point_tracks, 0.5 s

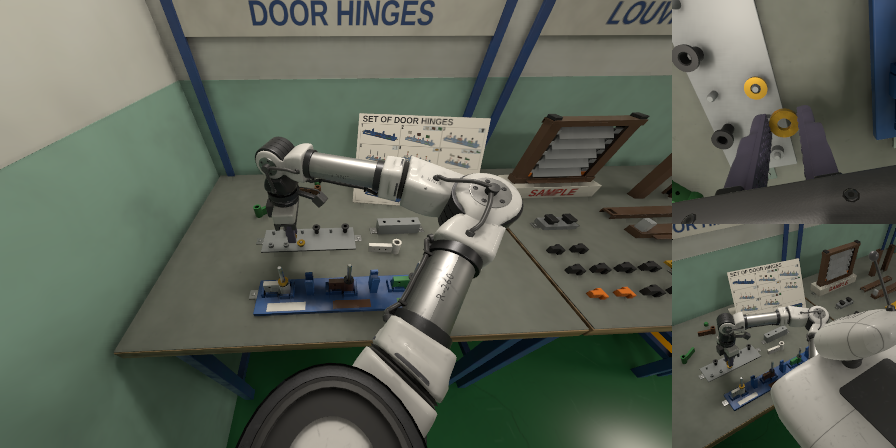R -117 28 600, 0 71 71, 4 71 -70, 23. Base. Camera 519, 0 -72 -69
0: (284.3, 198.2, 0.515)
1: (292.2, 227.6, 0.615)
2: (290.7, 239.4, 0.585)
base: (0.000, 0.000, 0.000)

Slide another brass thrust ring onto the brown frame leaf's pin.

0: (319.9, 195.0, 0.417)
1: (322.4, 231.2, 0.516)
2: (322.5, 244.5, 0.488)
